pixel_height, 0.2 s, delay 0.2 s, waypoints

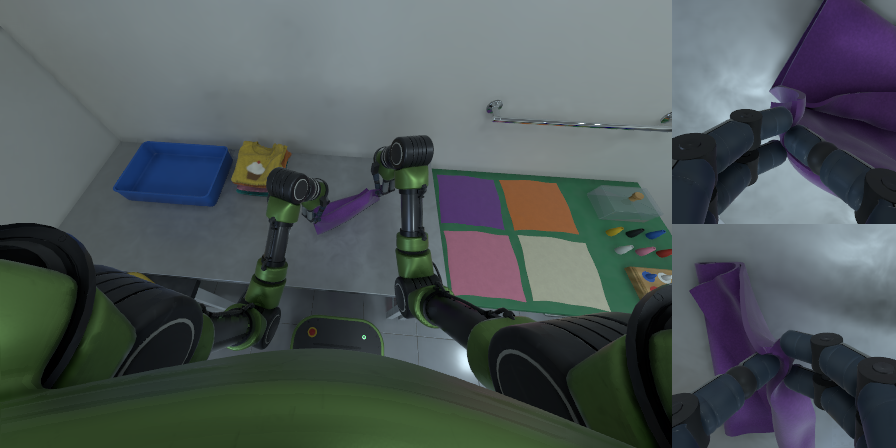R 143 615 455, 0 100 0, 40 0 -91, 0, tips 0 -11 146, 12 6 147, -12 6 146. L -61 653 377, 0 100 0, 69 0 72, 0, tips 0 9 145, 12 -4 147, -12 -5 147. Base. Head 5 62. Camera 784, 0 88 47, 100 0 0

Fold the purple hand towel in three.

R376188169500499500499t500518492i500487494m500488495 L314215130500501500500t500483492i500513493m500513494 B501499496 E503500
